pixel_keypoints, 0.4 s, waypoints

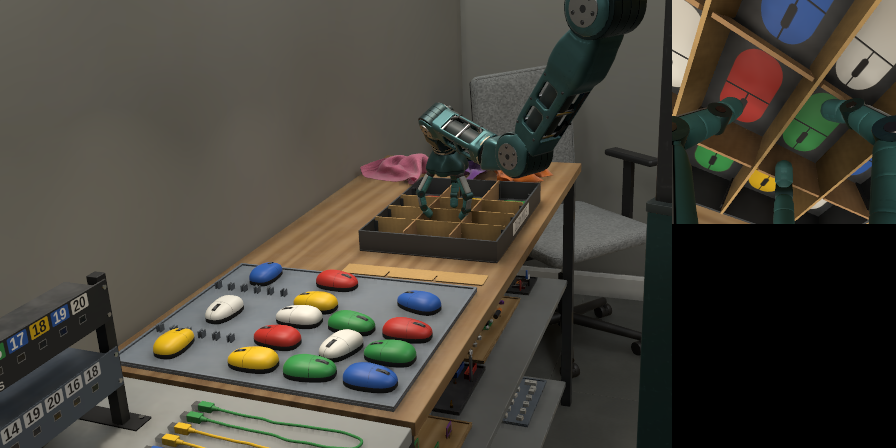R 265 -35 2037, 7 93 35, -39 35 -85, 78, tips 0 -50 153, 40 23 152, -39 23 152. Base. Camera 701, -7 -94 -32

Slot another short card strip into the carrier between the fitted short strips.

R608395494617455502602483487t500500500i522513499m477514498 B500500500
